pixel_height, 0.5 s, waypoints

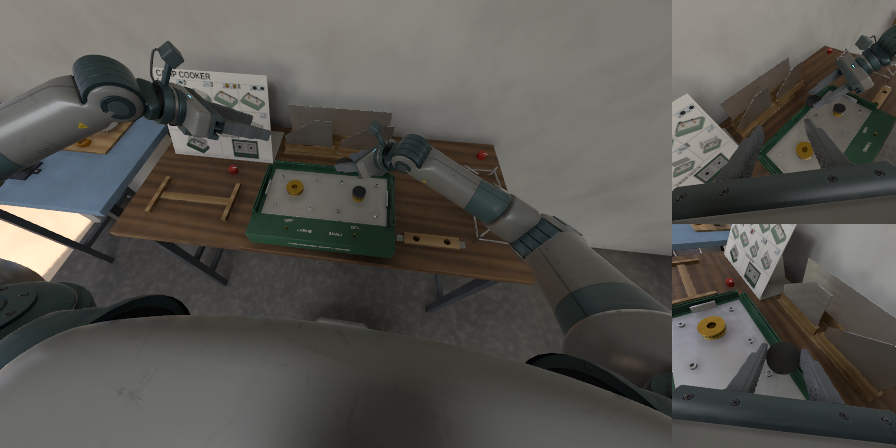R 34 540 538, -53 64 55, 72 0 69, 55. L -197 368 485, 57 64 52, 67 0 -74, 69. Base. Head 8 60. Camera 692, 0 87 50, 100 0 0

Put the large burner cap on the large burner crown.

R300172160500468500490 L255126324 B500500500
